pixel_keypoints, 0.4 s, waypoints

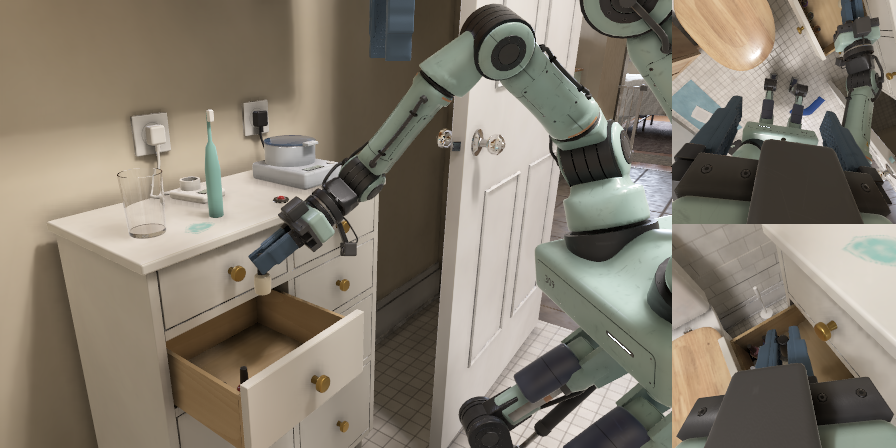R -124 61 852, -75 63 -18, -46 -30 84, 13. L 64 -213 627, 0 94 34, -11 -34 94, 94. Camera 1128, 0 -94 -34

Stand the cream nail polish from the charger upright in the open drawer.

R455582528402655535398646523 L555107500
